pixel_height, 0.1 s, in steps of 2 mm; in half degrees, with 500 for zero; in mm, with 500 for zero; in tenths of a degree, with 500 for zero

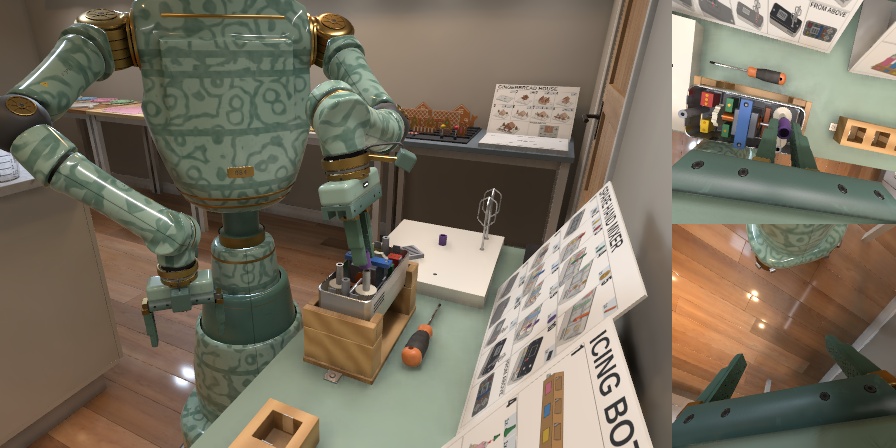R -281 509 679, 0 100 0, 96 0 29, 110. L 42 291 585, 19 98 -10, -45 -1 -89, 17. Base. Camera 1283, 0 38 92, 100 0 0

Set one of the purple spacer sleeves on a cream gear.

R188332387 L363257492500500499491 B500500500
